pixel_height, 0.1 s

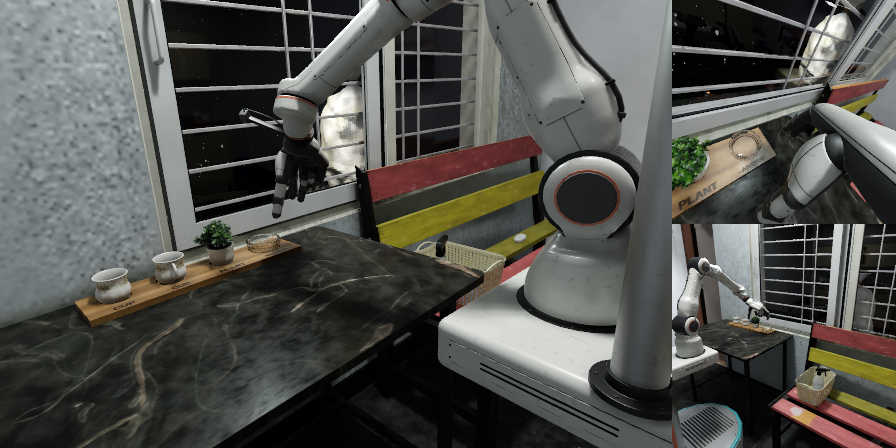R -137 254 1033, -25 97 6, 20 0 98, 136, tips 21 -15 175, 34 149 177, 9 149 178, -14 57 94, -30 56 85. Base. Camera 716, -2 29 96, 100 6 0

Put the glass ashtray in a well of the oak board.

R287201463499500499500t500500500i500500500m500500500r500500500l500500500 B500500500
